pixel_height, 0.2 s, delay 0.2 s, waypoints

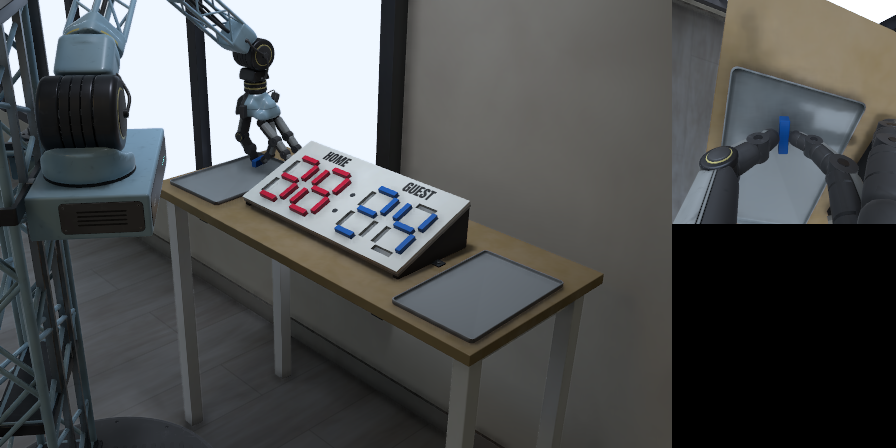R -200 777 2075, 3 100 -2, 85 -3 -53, 11, tips 0 -18 176, 30 121 161, 0 16 179, -30 125 157. Base. Camera 822, 0 43 90, 100 -1 0

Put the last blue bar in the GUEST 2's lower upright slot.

R261129124500500500489t500502500i500497502m500494498r500490508 B500500501
